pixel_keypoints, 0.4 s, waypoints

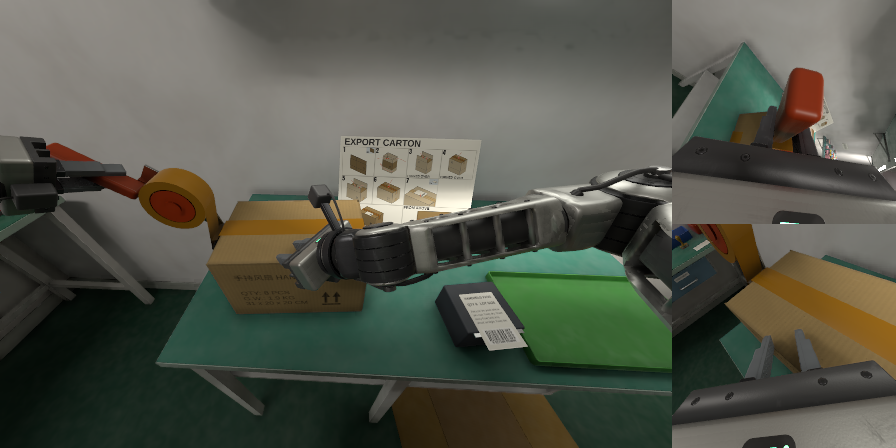R -82 53 413, -65 9 75, 61 -54 59, 31. L -396 -85 400, 47 -20 86, 64 -58 -50, 22. Base. Head 0 42. Camera 524, 0 -74 -67

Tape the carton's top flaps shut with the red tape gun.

R496543533448555533465533523 L179460571289441561287452535 B500500500 E499500
